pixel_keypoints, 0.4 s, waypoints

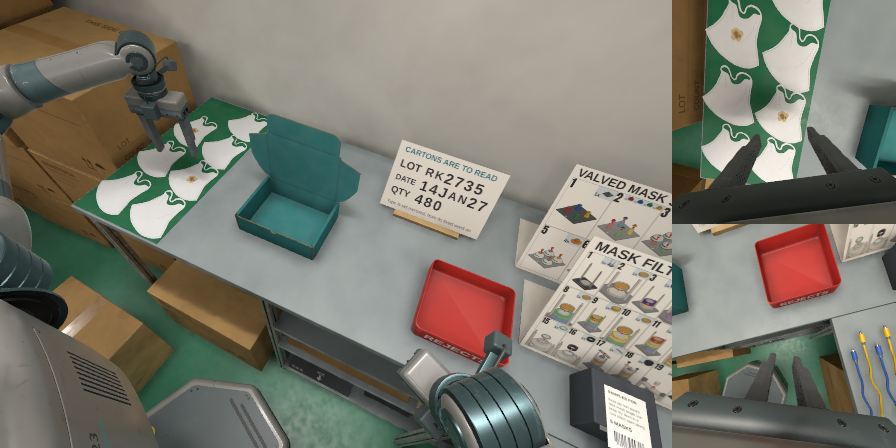R 142 281 539, -1 38 92, 68 68 -28, 31. L -443 -210 886, -7 60 80, 99 14 -2, 84. Base. Camera 750, 7 -60 -80

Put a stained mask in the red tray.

R605758502 L341387624370435612337429611
